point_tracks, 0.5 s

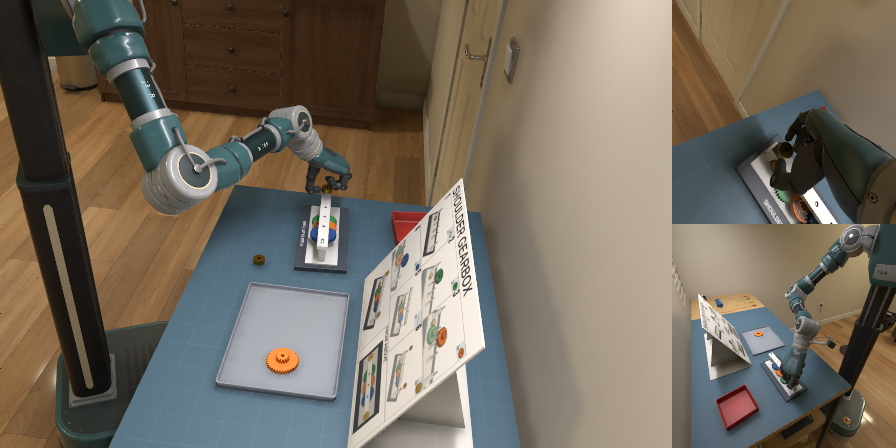R -20 -72 1405, -8 82 57, 91 -17 37, 18, tips 17 24 107, 17 70 108, 6 44 74, -10 40 66, -21 39 60. Base. Camera 801, 7 -82 -57
0: (330.0, 145.9, 1.336)
1: (318.9, 193.1, 1.398)
2: (333.8, 190.6, 1.412)
3: (0.017, 0.024, 0.107)
4: (0.017, 0.070, 0.108)
5: (0.006, 0.044, 0.074)
6: (-0.010, 0.040, 0.066)
7: (-0.021, 0.039, 0.060)
base: (0.000, 0.000, 0.000)

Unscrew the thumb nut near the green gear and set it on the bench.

0: (328.7, 146.2, 1.337)
1: (319.2, 189.5, 1.414)
2: (331.8, 195.6, 1.396)
6: (-0.010, 0.041, 0.066)
